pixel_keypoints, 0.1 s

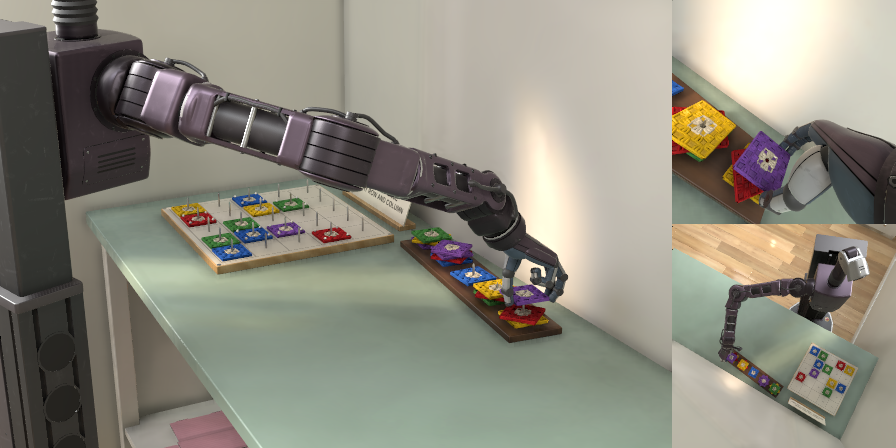R 296 110 1606, 2 94 34, 96 -11 26, 55, tips 13 6 104, 20 73 105, 6 73 105, -8 35 50, -18 34 46. Base. Camera 717, -1 -94 -34

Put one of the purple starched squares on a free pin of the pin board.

R682482506662597506697588506t500507500i500497500m500497500r500500500l500500500 B500500500
